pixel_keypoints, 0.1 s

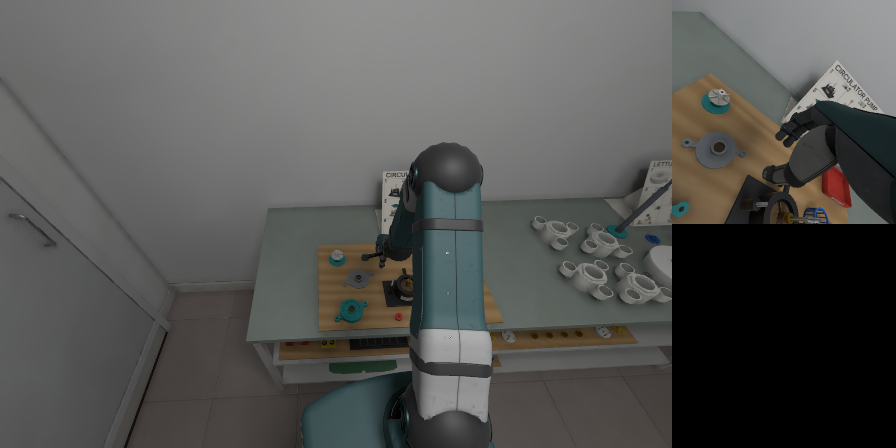R 156 118 978, 0 68 73, 5 -73 68, 41, tips 15 19 125, 24 75 126, 7 75 125. Camera 1739, 0 -68 -73

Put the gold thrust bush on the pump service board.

R566520482559566479559541487t500499500i500500500m500501499
